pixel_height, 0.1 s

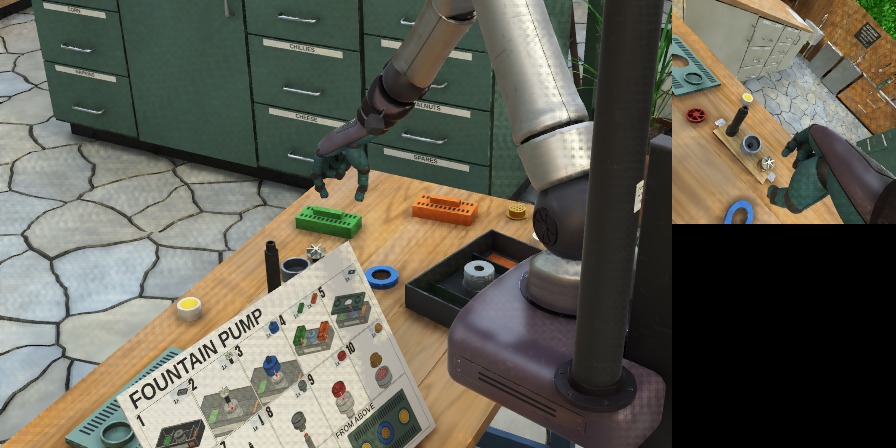R -28 832 1536, 1 100 -1, -96 1 28, 29, tips 15 17 124, 15 77 125, 6 43 74, -10 40 66, -22 39 60. Base. Camera 1017, -2 50 86, 100 4 0

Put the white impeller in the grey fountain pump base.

R320207140501512500501t500499500i500500500m500500500r500500500l500500500
